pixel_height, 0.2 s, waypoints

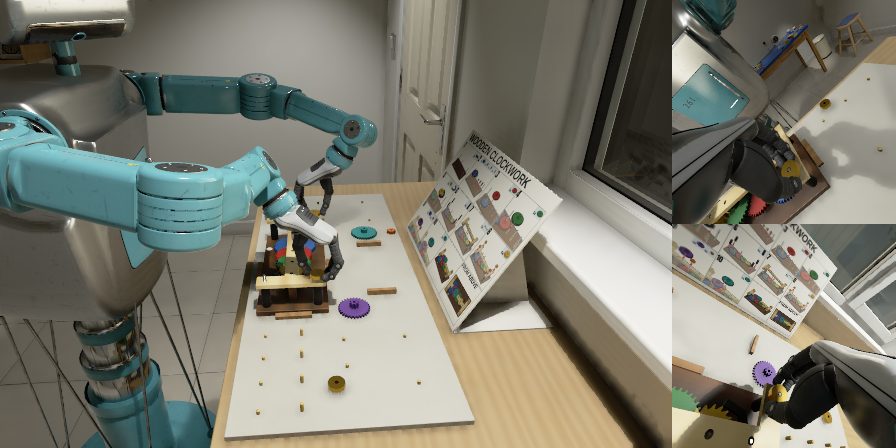R -39 470 730, 0 100 0, 96 0 -29, 22, tips 16 26 124, 24 62 125, 6 64 125. L -58 469 999, 0 100 0, 100 0 6, 23, tips 15 -27 124, 25 -63 126, 6 -65 125. Base. Camera 564, 0 45 89, 100 1 0

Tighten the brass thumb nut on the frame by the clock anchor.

R317271094500452500504t499497500i500501500m500501500 L313209096500453500504t500502500i500497500m500497500 B500501500
